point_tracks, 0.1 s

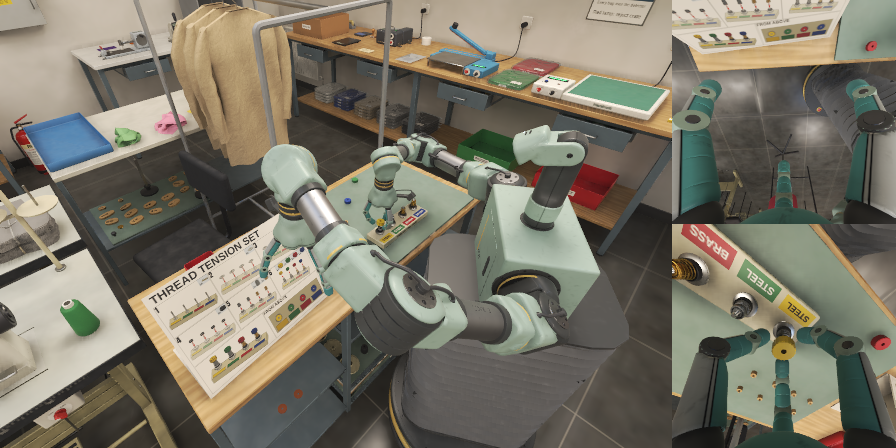R 153 -8 1178, 3 75 66, -61 53 -58, 37, tips 0 -27 146, 24 11 146, -23 11 146. L -69 88 722, 3 75 66, 33 -63 71, 142, tips 0 82 147, 71 -41 147, -71 -41 147. Base. Camera 1664, -3 -75 -66
0: (382.1, 192.3, 1.100)
1: (384.2, 216.4, 1.195)
2: (375.3, 225.1, 1.162)
3: (0.000, -0.027, 0.146)
4: (0.024, 0.011, 0.146)
5: (-0.023, 0.011, 0.146)
10: (296.5, 221.9, 0.643)
11: (316.4, 239.5, 0.779)
12: (285.6, 295.0, 0.665)
13: (0.000, 0.082, 0.147)
14: (0.071, -0.041, 0.147)
15: (-0.071, -0.041, 0.147)
base: (0.000, 0.000, 0.000)

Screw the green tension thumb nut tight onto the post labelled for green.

0: (382.2, 190.9, 1.096)
1: (384.5, 215.0, 1.193)
2: (375.1, 224.1, 1.158)
3: (0.000, -0.029, 0.146)
4: (0.024, 0.013, 0.147)
5: (-0.025, 0.013, 0.146)
